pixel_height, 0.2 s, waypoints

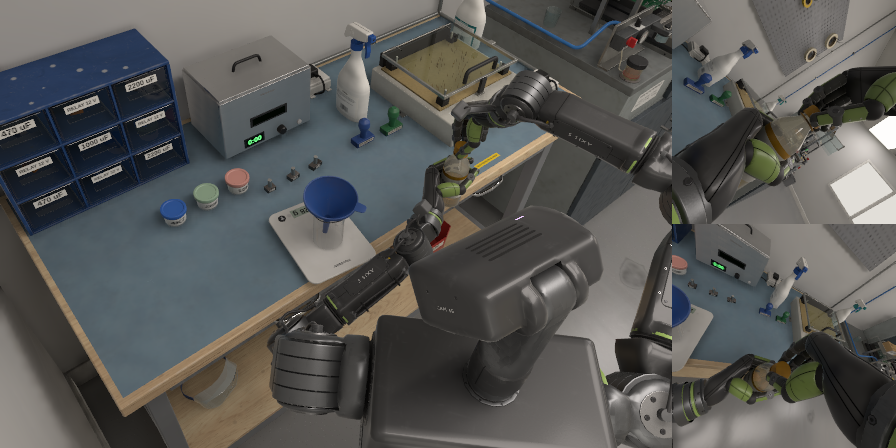R 291 739 838, 0 100 -3, -27 3 96, 13, tips 30 35 122, 20 68 126, 2 58 124, -12 57 122, -28 59 109. L 321 803 856, 89 -20 41, 43 10 -90, 1, tips 16 -33 120, 21 -57 124, 5 -40 117, -11 -43 116, -28 -55 108. Camera 1004, 4 76 65, 100 -5 0

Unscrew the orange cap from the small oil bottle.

R462148266499499501487t490545470i499458479m502488493l500500500 L470166200500501500499t503459478i498523490m500501499r500499501l501503499
